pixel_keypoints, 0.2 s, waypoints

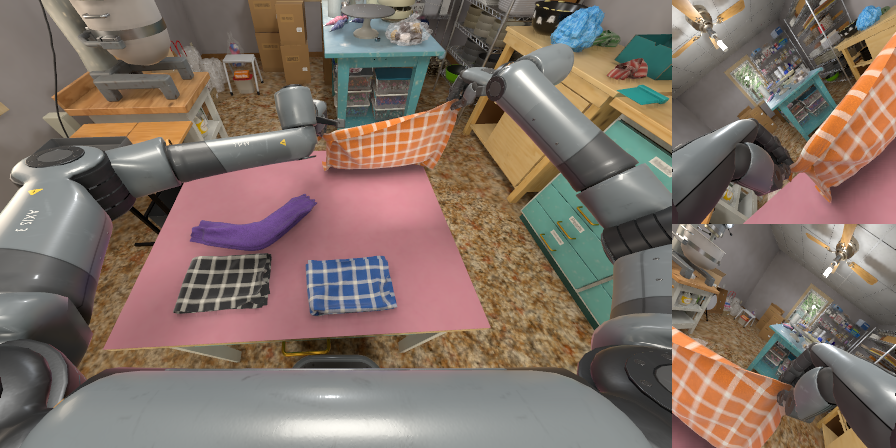R 335 -336 637, -10 27 96, -20 -95 25, 0, tips 16 47 120, 24 56 124, 6 56 124, -13 50 121. L -45 -265 658, 5 32 95, -9 95 -31, 0, tips 17 -50 120, 24 -58 125, 6 -51 123, -13 -50 121. Base. Head 0 54. Camera 694, 0 -58 -81

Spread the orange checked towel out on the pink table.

R646278505617339504615330504t505523487i498481491m500491496r500500500 L478318496484373496484365496t505479488i498522490m500506497r500500500 B500500500 E500499
